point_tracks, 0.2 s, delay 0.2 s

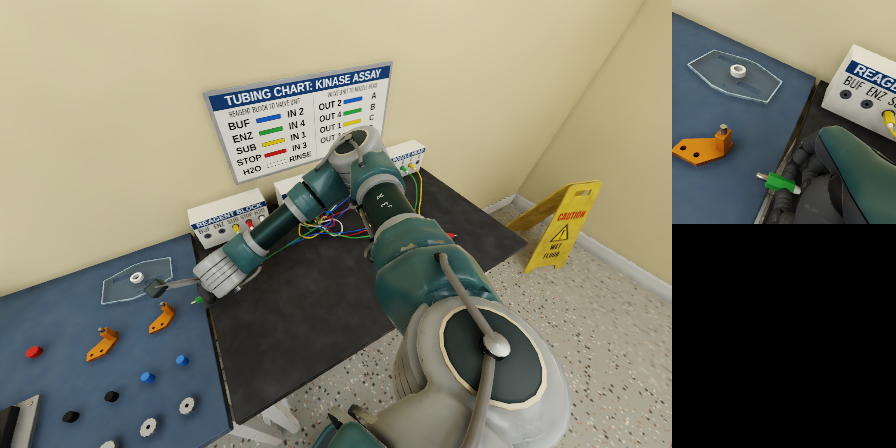R -320 187 613, -24 81 53, -52 -57 64, 0, tips 17 36 105, 19 57 106, 6 45 62, -10 43 55, -22 42 51. Base. Head -49 46. Camera 595, 0 -69 -72
0: (203.5, 263.4, 0.549)
1: (206.5, 301.7, 0.607)
2: (204.9, 295.5, 0.619)
3: (0.017, 0.036, 0.105)
4: (0.019, 0.057, 0.106)
5: (0.006, 0.045, 0.062)
6: (-0.010, 0.043, 0.055)
7: (-0.022, 0.042, 0.051)
base: (0.000, 0.000, 0.000)
head: (-0.858, 0.803)

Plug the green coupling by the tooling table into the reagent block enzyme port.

0: (201.9, 264.4, 0.547)
1: (205.2, 302.8, 0.604)
2: (203.6, 296.6, 0.617)
3: (0.022, 0.055, 0.094)
4: (0.022, 0.040, 0.095)
6: (-0.011, 0.043, 0.055)
7: (-0.021, 0.042, 0.051)
head: (-0.857, 0.803)
